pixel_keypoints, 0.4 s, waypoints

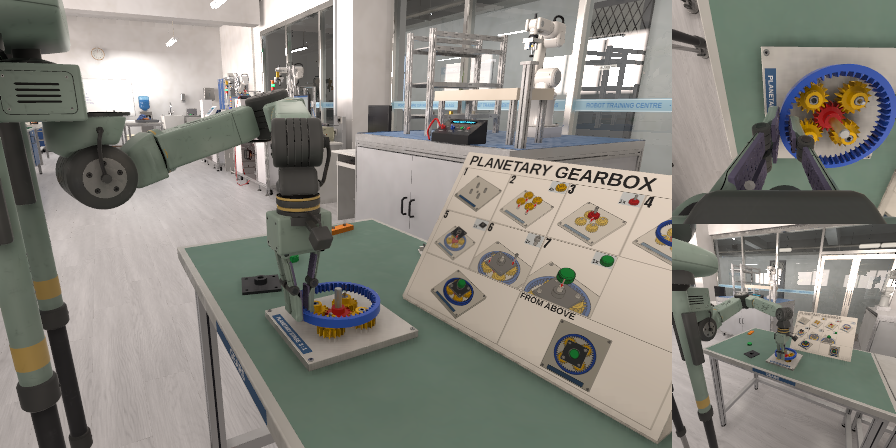R -54 123 658, 0 96 27, 88 -13 46, 11. Base. Camera 354, 0 -96 -27

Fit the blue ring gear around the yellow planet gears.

R464507502458621503473615500
